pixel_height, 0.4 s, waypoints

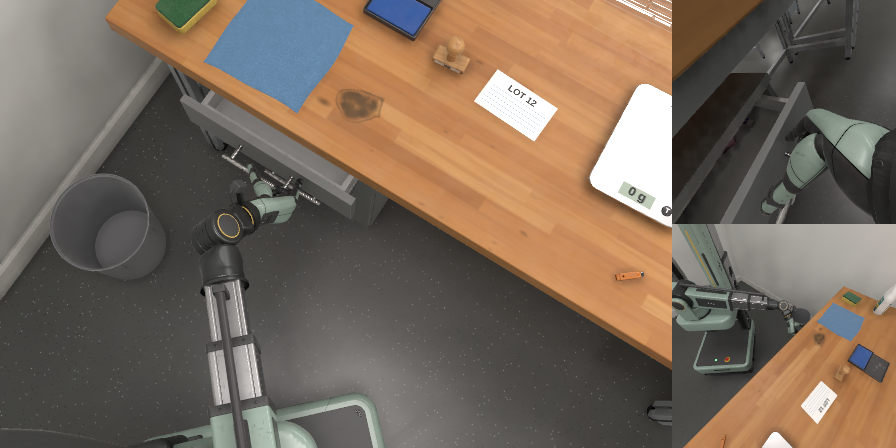R -129 1410 435, -8 58 81, 90 40 -19, 63, tips 15 -7 125, 15 98 126, 7 44 74, -10 40 66. Camera 1491, -1 97 23, 100 1 0

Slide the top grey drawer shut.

R295146070502497476502t500500500i504509496m500500500r500501499
